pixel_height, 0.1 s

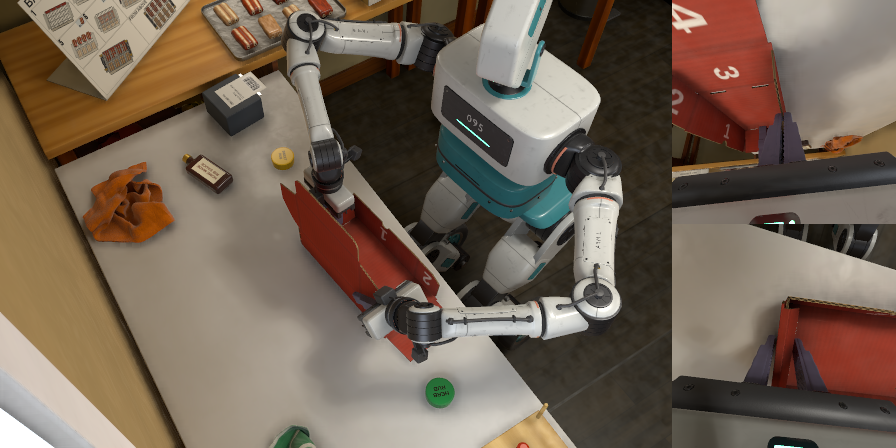R -58 1373 897, 0 100 0, 60 0 -80, 30. L 9 1313 674, -43 70 58, -80 1 -61, 2. Base. Camera 1388, -3 84 55, 100 3 0

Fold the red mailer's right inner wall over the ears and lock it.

R330220030501507501499 L361296070499501499498 B500500500
